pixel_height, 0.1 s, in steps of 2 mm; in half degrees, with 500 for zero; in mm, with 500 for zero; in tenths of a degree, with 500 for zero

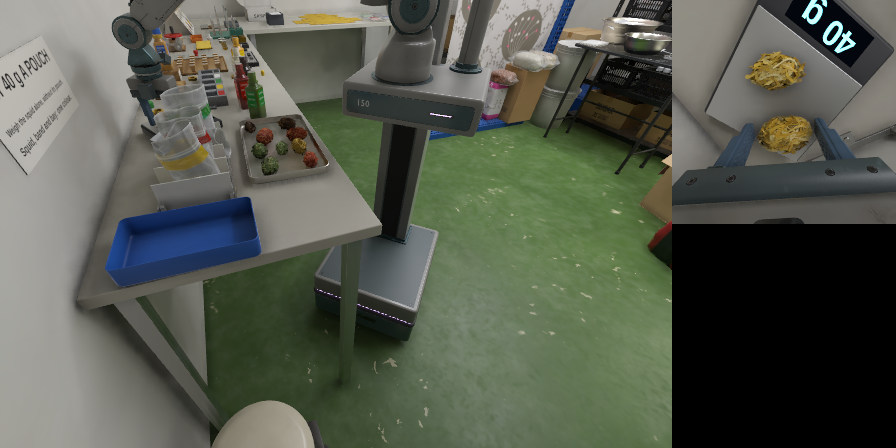R -490 363 862, 0 100 1, 100 0 -6, 73. Base. Camera 1236, 0 66 75, 100 0 0

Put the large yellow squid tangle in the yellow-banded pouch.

R165120436500494500500 B500500500
